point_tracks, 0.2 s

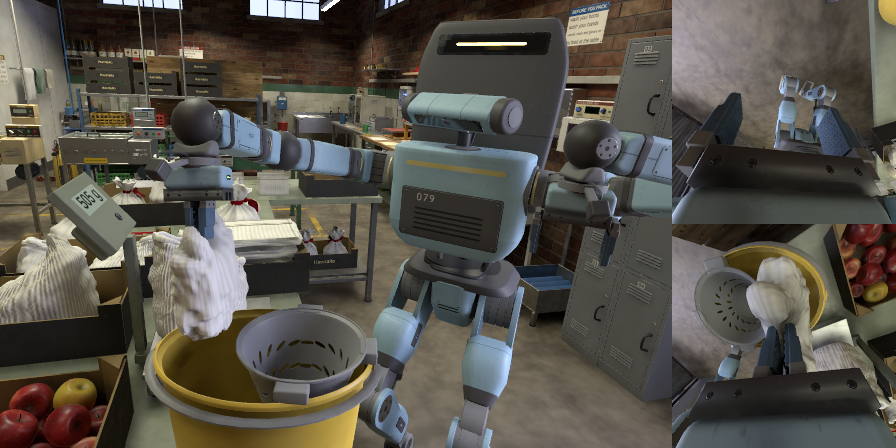R -217 13 687, 2 100 6, -100 1 7, 7. L 389 43 716, -4 95 31, -89 -18 42, 94. Camera 705, 4 -95 -31
0: (197.2, 155.8, 0.680)
1: (208.2, 230.9, 0.686)
2: (191.8, 231.2, 0.688)
10: (583.0, 178.0, 0.680)
11: (530.3, 241.8, 0.740)
12: (606.5, 255.5, 0.692)

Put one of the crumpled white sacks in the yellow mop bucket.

0: (195.5, 176.9, 0.691)
1: (207.6, 250.5, 0.697)
2: (191.8, 250.9, 0.699)
10: (582.8, 178.1, 0.679)
11: (530.2, 242.0, 0.740)
12: (606.4, 255.6, 0.692)
